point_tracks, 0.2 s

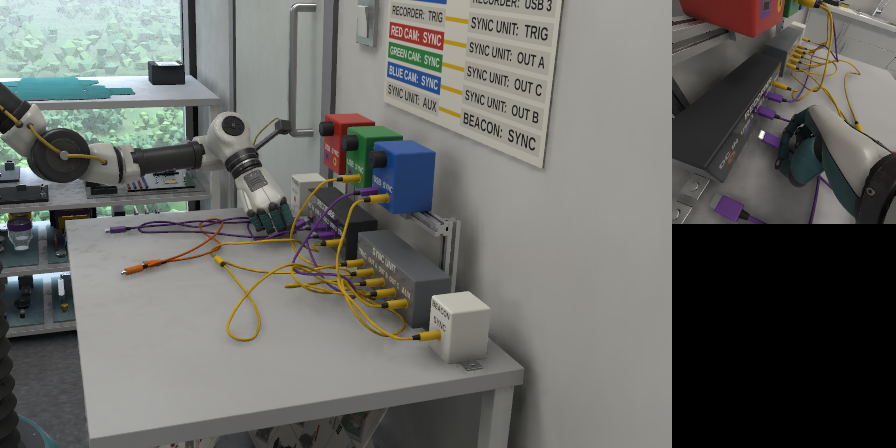R -88 21 1477, 36 85 40, 31 29 -90, 0, tips 17 37 107, 20 52 108, 7 44 63, -10 43 56, -22 42 51. Base. Camera 494, 3 -95 -31
0: (262.8, 178.4, 1.429)
1: (286.6, 232.4, 1.486)
2: (289.3, 235.6, 1.468)
3: (0.017, 0.037, 0.107)
4: (0.020, 0.052, 0.108)
5: (0.007, 0.044, 0.063)
6: (-0.010, 0.043, 0.056)
7: (-0.022, 0.042, 0.051)
base: (0.000, 0.000, 0.000)

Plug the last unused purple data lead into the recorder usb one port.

0: (265.0, 179.5, 1.432)
1: (288.7, 233.2, 1.489)
2: (291.6, 236.6, 1.471)
3: (0.018, 0.047, 0.102)
4: (0.020, 0.043, 0.102)
5: (0.007, 0.045, 0.062)
6: (-0.010, 0.044, 0.055)
